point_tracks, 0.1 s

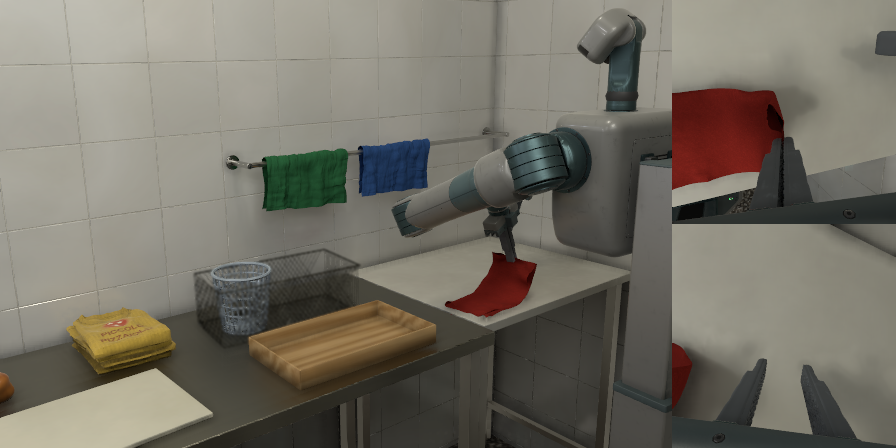R 569 16 2203, -20 90 39, 57 -21 79, 46. L 540 101 2030, 33 84 43, 64 -54 55, 2. Base. Camera 710, -2 -97 -24
0: (516.1, 194.8, 2.157)
1: (501.6, 230.0, 2.177)
2: (508.8, 225.6, 2.229)
10: (501.8, 223.1, 1.977)
11: (512.1, 253.7, 2.036)
12: (508.6, 257.8, 2.023)
base: (0.000, 0.000, 0.000)

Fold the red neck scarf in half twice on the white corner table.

0: (516.1, 194.8, 2.157)
1: (501.6, 230.0, 2.177)
2: (508.8, 225.7, 2.229)
10: (503.2, 224.6, 1.983)
11: (513.0, 255.4, 2.041)
12: (509.8, 259.1, 2.030)
